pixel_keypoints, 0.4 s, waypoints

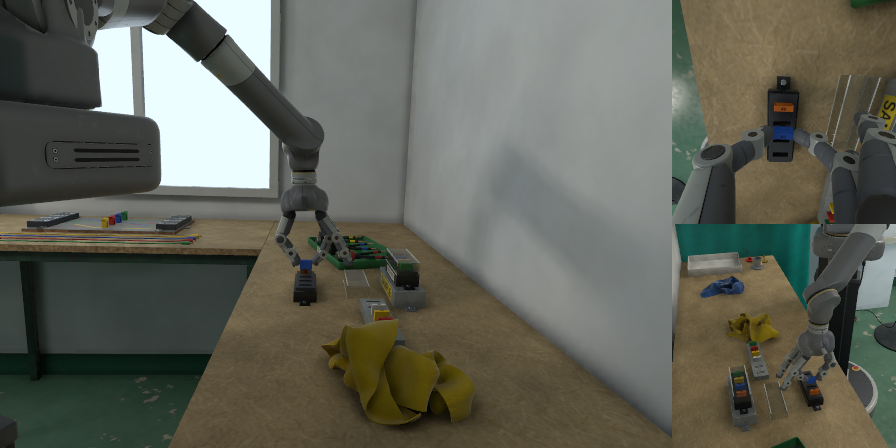R -72 79 1035, 2 99 17, 100 -3 6, 24, tips 0 -25 176, 30 99 175, 0 22 177, -30 99 175. Base. Camera 338, 3 -99 -17

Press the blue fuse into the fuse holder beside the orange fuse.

R468482501463555501475555500t500535482i500503498m500450469r500502498 B500500500
